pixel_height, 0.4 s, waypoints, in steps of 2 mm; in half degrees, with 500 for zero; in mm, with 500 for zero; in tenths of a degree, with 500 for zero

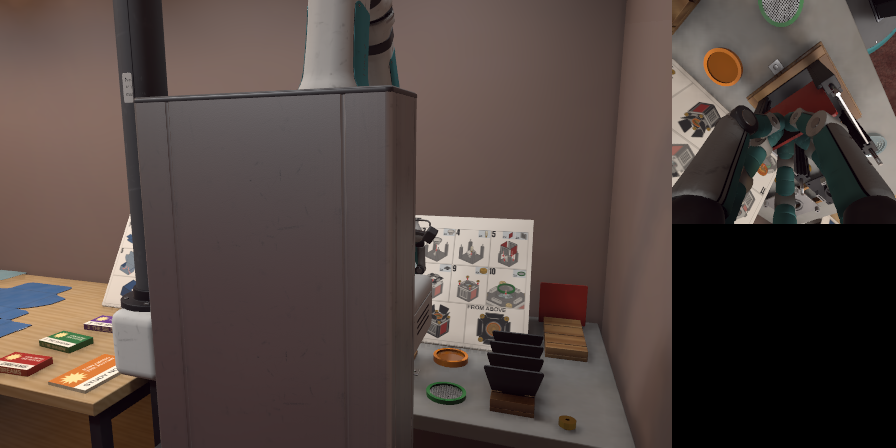R 113 293 969, 4 100 0, -93 3 37, 11, tips 0 -11 145, 10 -3 147, 8 13 147, -7 13 147, -8 -2 149. Base. Camera 1262, 0 17 99, 100 1 0

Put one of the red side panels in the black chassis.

R396310462501500500489t500502499i496503497m498495497r501495497l506505496 B500500500
